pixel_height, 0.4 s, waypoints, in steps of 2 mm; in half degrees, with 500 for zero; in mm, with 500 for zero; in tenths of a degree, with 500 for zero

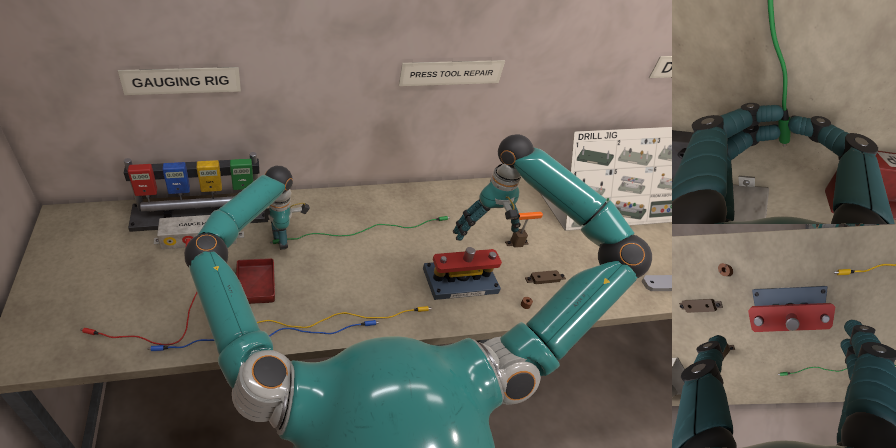R 417 858 874, 0 100 -1, -99 0 -17, 126, tips 0 -75 146, 12 74 147, -12 74 147. L -103 1071 1008, 0 100 0, 24 0 -97, 6, tips 0 13 129, 12 -9 130, -12 -11 131. Base. Camera 1923, 4 70 71, 100 -5 0

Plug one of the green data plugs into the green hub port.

L278234442500512500494t500481487i500516490m500516490 B500500500
